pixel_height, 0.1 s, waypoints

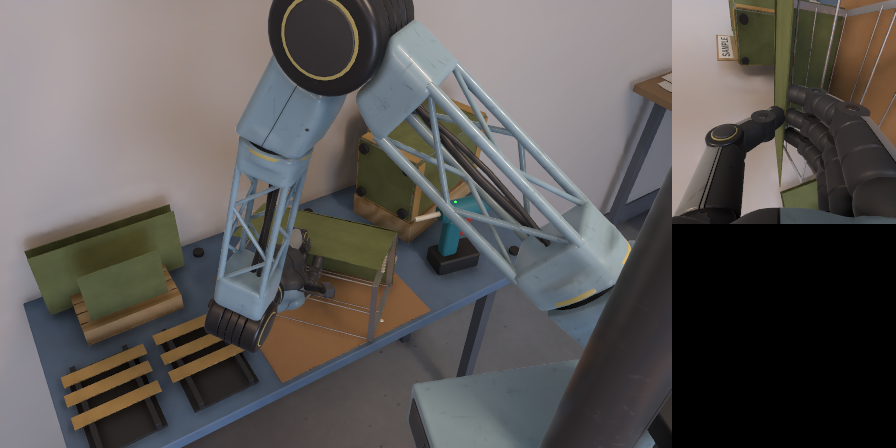R -43 785 825, 28 37 89, -11 93 -35, 0, tips 0 -10 176, 30 10 178, 0 10 178, -30 10 178. Base. Camera 986, 2 65 76, 100 -3 0

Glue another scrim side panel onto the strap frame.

R301251202500501500506t500494500i500506500m500506500r500506500 B499500500
